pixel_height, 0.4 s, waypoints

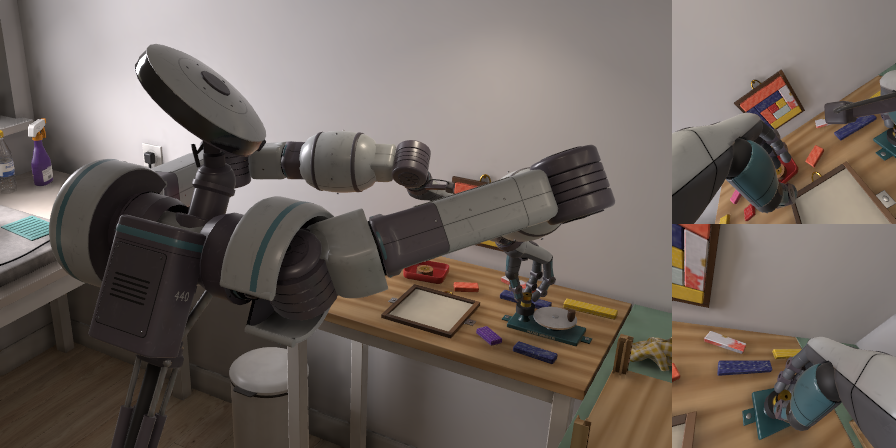R 457 931 1722, 0 100 1, 94 -1 34, 13, tips 22 42 153, 34 73 154, 8 77 154. L 254 841 1840, 0 100 0, -53 0 -85, 35, tips 22 -31 154, 33 -86 155, 9 -86 155. Base. Camera 1015, 0 40 92, 100 -1 0

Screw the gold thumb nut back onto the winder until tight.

R524292083500500500511t500493500i500508500m500507500 L436236174500500500501t500500500i500500500m500500500 B500500500
